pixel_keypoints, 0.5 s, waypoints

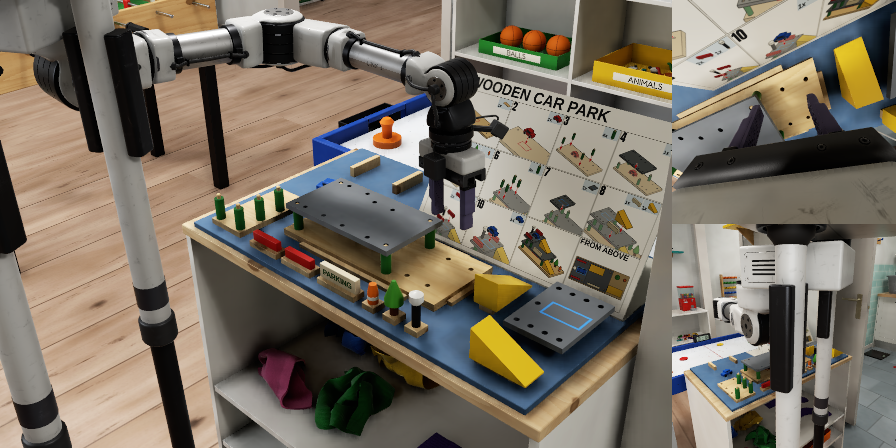R 190 -16 1334, 7 89 46, 54 35 -76, 62. Base. Camera 757, -4 -87 -49

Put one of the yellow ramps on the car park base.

R620386493602472496634501496 B499499500
